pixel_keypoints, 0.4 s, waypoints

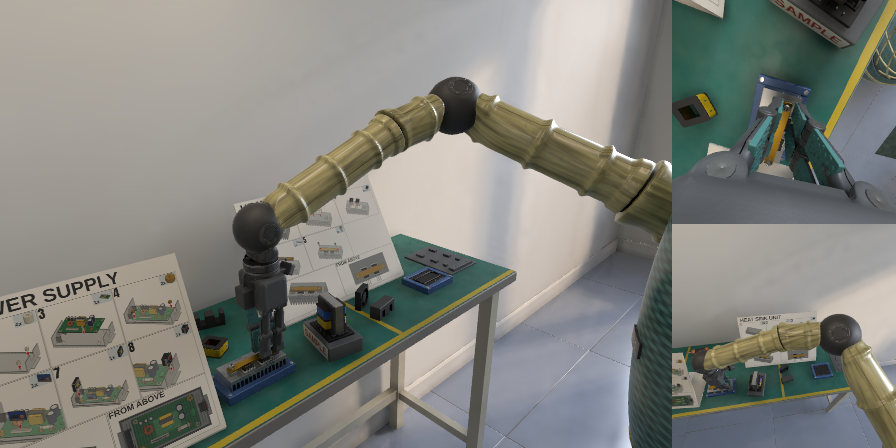R -129 223 866, 2 94 34, 66 24 -71, 15. Base. Camera 566, -2 -94 -33

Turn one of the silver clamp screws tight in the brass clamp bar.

R433591495427676480446675510 B500500500
